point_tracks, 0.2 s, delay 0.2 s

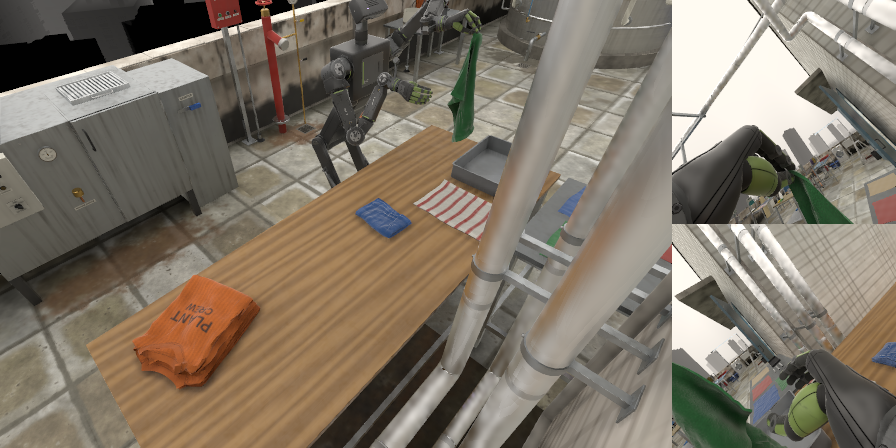R 420 -600 1679, 98 19 -1, -12 58 -81, 49, tips 15 15 124, 21 79 126, 4 79 126, -13 79 122, -28 81 110. L 584 -806 1545, 76 65 -7, -34 49 81, 0, tips 14 -39 125, 22 -50 126, 4 -53 126, -12 -47 122, -28 -49 109. Base. Camera 1113, -4 -73 -68
0: (401.5, 85.7, 1.680)
1: (426.9, 88.4, 1.707)
2: (428.2, 92.9, 1.651)
3: (0.015, 0.015, 0.124)
4: (0.021, 0.079, 0.126)
5: (0.004, 0.079, 0.126)
6: (-0.013, 0.079, 0.122)
7: (-0.028, 0.081, 0.110)
10: (452.6, 12.5, 1.554)
11: (473.5, 32.2, 1.554)
12: (476.5, 27.8, 1.537)
13: (0.014, -0.039, 0.125)
14: (0.022, -0.050, 0.126)
15: (0.004, -0.053, 0.126)
16: (-0.012, -0.047, 0.122)
17: (-0.028, -0.049, 0.109)
base: (0.000, 0.000, 0.000)

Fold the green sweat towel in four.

5: (0.004, 0.080, 0.126)
7: (-0.028, 0.082, 0.109)
10: (452.6, 12.5, 1.554)
11: (473.5, 32.1, 1.553)
12: (476.6, 27.8, 1.537)
13: (0.019, -0.074, 0.108)
14: (0.019, -0.032, 0.117)
15: (0.005, -0.041, 0.120)
16: (-0.012, -0.048, 0.122)
17: (-0.028, -0.050, 0.109)
